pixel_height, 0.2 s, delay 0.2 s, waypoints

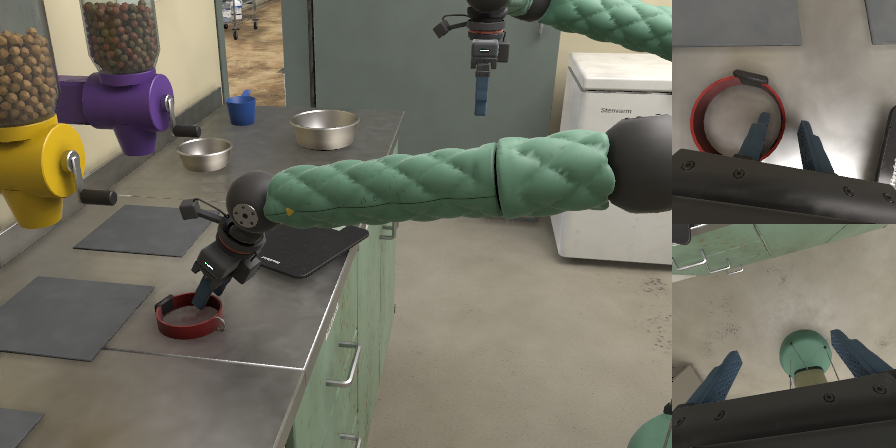R 275 331 1276, 0 100 0, 19 0 98, 110. L -211 542 915, -45 86 24, 47 0 88, 36. Camera 564, -1 42 91, 100 2 0

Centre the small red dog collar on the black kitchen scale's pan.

R479100233500500500500 L208293022500500500464
